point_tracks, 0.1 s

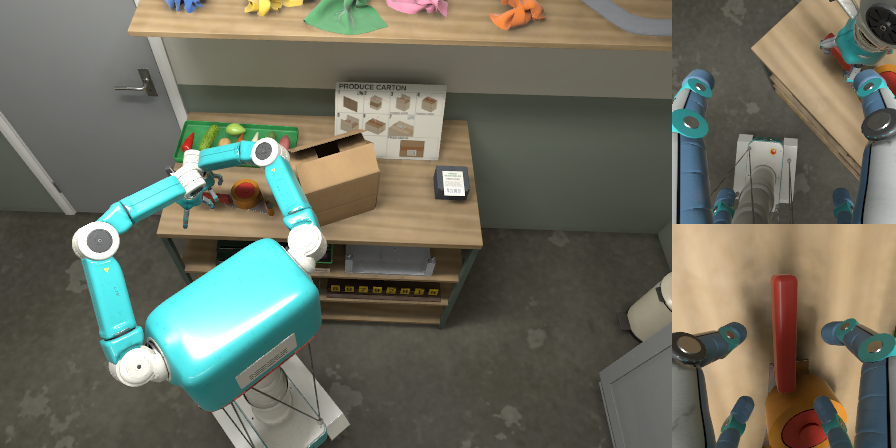R -466 -124 1920, 1 36 93, 79 -58 21, 78, tips 0 -46 123, 46 0 123, 0 46 123, -46 0 123. L -458 -64 1621, -28 25 93, 5 -96 27, 126, tips 0 73 123, 73 0 123, 0 -72 123, -72 0 123. Base. Camera 1642, 0 -54 -84
0: (199.7, 174.6, 1.808)
1: (196.8, 196.7, 1.909)
2: (219.1, 181.6, 1.930)
3: (0.000, -0.046, 0.123)
4: (0.046, 0.000, 0.123)
5: (0.000, 0.046, 0.123)
6: (-0.046, 0.000, 0.123)
10: (187.8, 190.4, 1.509)
11: (190.1, 180.2, 1.641)
12: (184.3, 225.0, 1.601)
13: (0.000, 0.073, 0.123)
14: (0.073, 0.000, 0.123)
15: (0.000, -0.072, 0.123)
16: (-0.072, 0.000, 0.123)
base: (0.000, 0.000, 0.000)

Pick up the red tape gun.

0: (201.0, 176.2, 1.820)
1: (198.6, 197.6, 1.922)
2: (219.5, 183.5, 1.942)
3: (0.000, -0.041, 0.123)
4: (0.041, 0.000, 0.123)
5: (0.000, 0.041, 0.123)
6: (-0.041, 0.000, 0.123)
10: (187.8, 190.4, 1.510)
11: (190.1, 180.2, 1.641)
12: (184.3, 225.0, 1.601)
14: (0.072, 0.000, 0.124)
15: (0.000, -0.072, 0.124)
